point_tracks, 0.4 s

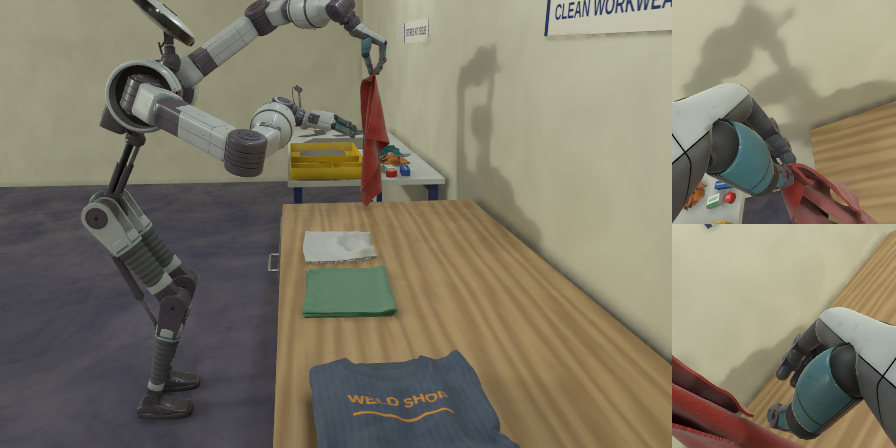R 43 -343 2114, 76 23 61, 56 24 -79, 32, tips 22 32 153, 30 84 155, 6 85 155. L 140 -571 2151, 4 95 30, -94 13 -30, 0, tips 18 -49 154, 30 -68 154, 6 -67 156. Base. Camera 1417, 0 -96 -29
0: (321.3, 117.4, 2.041)
1: (342.7, 128.0, 2.134)
2: (351.0, 129.6, 2.093)
3: (0.022, 0.032, 0.153)
4: (0.030, 0.084, 0.155)
5: (0.006, 0.085, 0.155)
10: (372.3, 34.6, 2.114)
11: (370.4, 68.8, 2.148)
12: (375.4, 68.5, 2.154)
13: (0.018, -0.049, 0.154)
14: (0.030, -0.068, 0.154)
15: (0.006, -0.067, 0.156)
base: (0.000, 0.000, 0.000)

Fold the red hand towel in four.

0: (326.3, 118.4, 2.053)
1: (347.3, 128.9, 2.147)
2: (355.7, 130.5, 2.105)
4: (0.030, 0.085, 0.155)
10: (372.3, 34.5, 2.114)
11: (370.4, 68.8, 2.147)
12: (375.4, 68.5, 2.153)
13: (0.025, -0.078, 0.142)
14: (0.029, -0.052, 0.147)
15: (0.007, -0.055, 0.150)
